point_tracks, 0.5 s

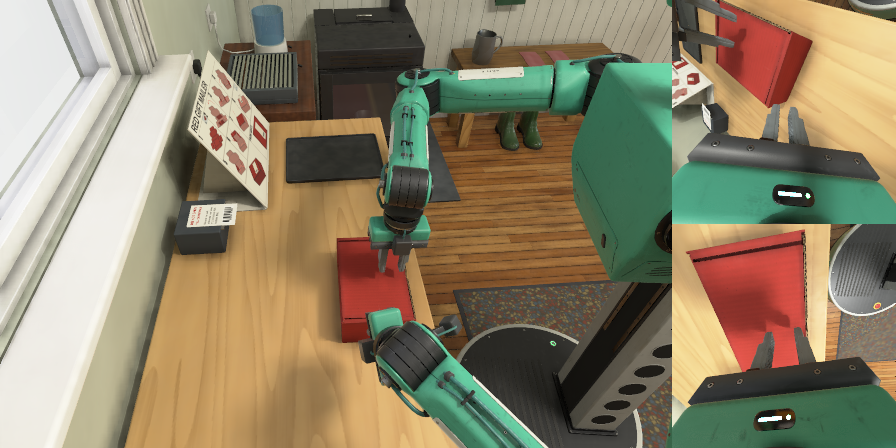R 116 85 942, -5 72 69, 99 -3 10, 30. L 70 203 803, -14 13 98, 20 97 -10, 14. Base. Camera 836, -1 -71 -70
0: (399.2, 222.2, 0.859)
1: (378.9, 264.4, 0.940)
2: (402.5, 263.4, 0.945)
10: (392.4, 346.7, 0.685)
11: (376.3, 347.2, 0.801)
12: (372.3, 328.3, 0.805)
base: (0.000, 0.000, 0.000)

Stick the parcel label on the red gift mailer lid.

0: (362.2, 188.2, 0.917)
1: (326.6, 228.6, 0.971)
2: (347.0, 233.8, 0.990)
10: (392.7, 345.8, 0.685)
11: (376.6, 346.5, 0.801)
12: (372.6, 327.6, 0.805)
